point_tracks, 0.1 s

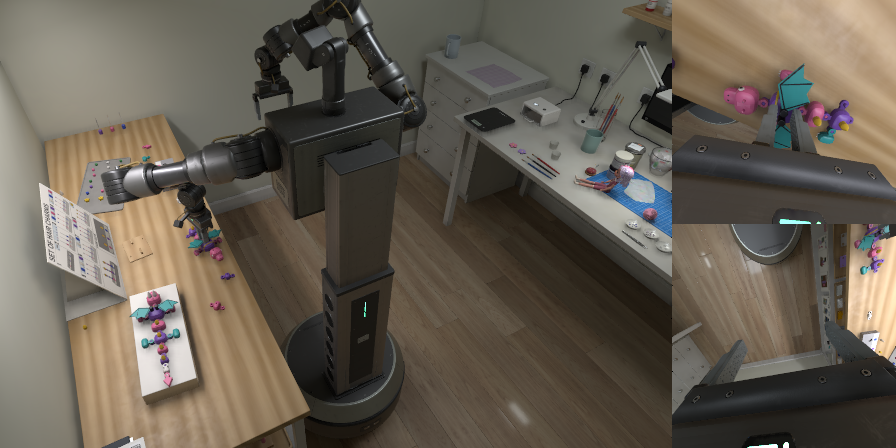R -220 -401 1737, 0 73 68, -89 31 -33, 110. L -487 51 1782, 1 74 68, -68 -49 54, 19. Base. Camera 1299, 0 -73 -68
0: (270.6, 79.8, 1.655)
1: (290.4, 107.0, 1.758)
2: (256.5, 115.4, 1.715)
10: (196.0, 212.2, 1.701)
11: (199.7, 234.1, 1.792)
12: (205.4, 239.5, 1.771)
base: (0.000, 0.000, 0.000)

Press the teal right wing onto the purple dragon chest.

0: (270.6, 79.9, 1.655)
1: (290.4, 107.0, 1.758)
2: (256.5, 115.4, 1.715)
10: (195.9, 212.1, 1.700)
11: (199.5, 233.9, 1.792)
12: (205.3, 239.3, 1.770)
